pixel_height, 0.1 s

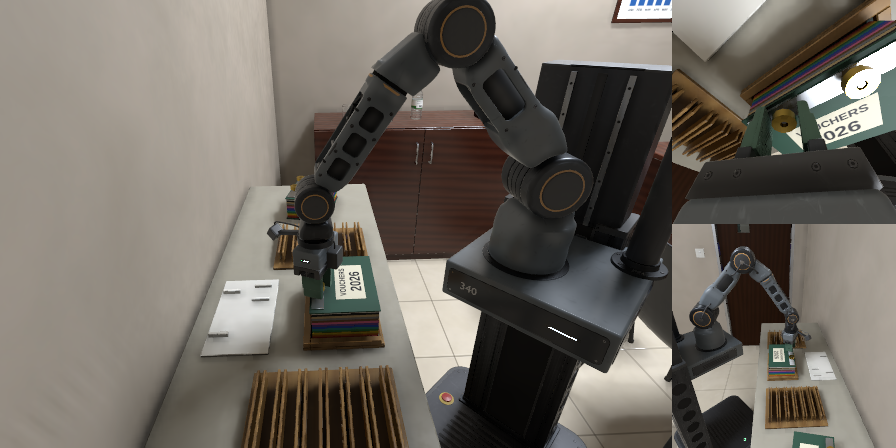R -41 467 627, 0 100 0, 36 0 93, 33. Base. Camera 569, 0 46 89, 100 1 0

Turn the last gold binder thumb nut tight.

R317284102500477500500 B500500500
